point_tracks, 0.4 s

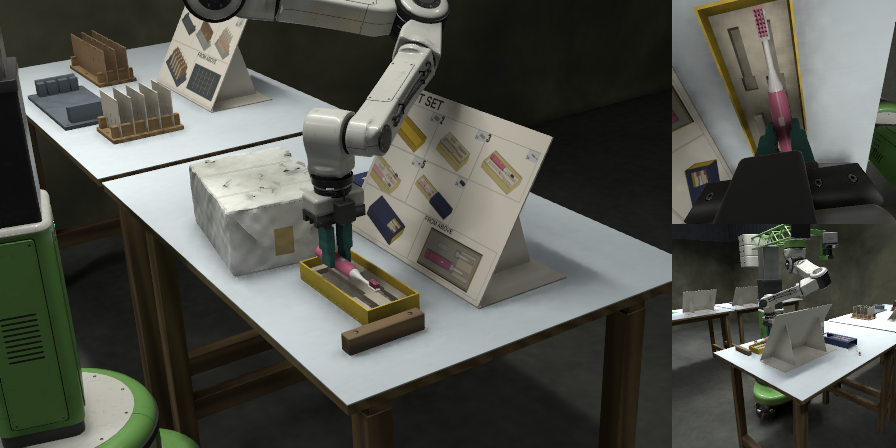R 1 56 1675, 5 91 40, -86 25 -45, 21. Base. Camera 781, -6 -92 -40
0: (332.0, 190.6, 1.627)
1: (345.7, 252.7, 1.685)
2: (325.3, 258.9, 1.666)
base: (0.000, 0.000, 0.000)

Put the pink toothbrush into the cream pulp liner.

0: (332.9, 207.8, 1.639)
1: (341.6, 270.3, 1.692)
2: (331.6, 273.5, 1.683)
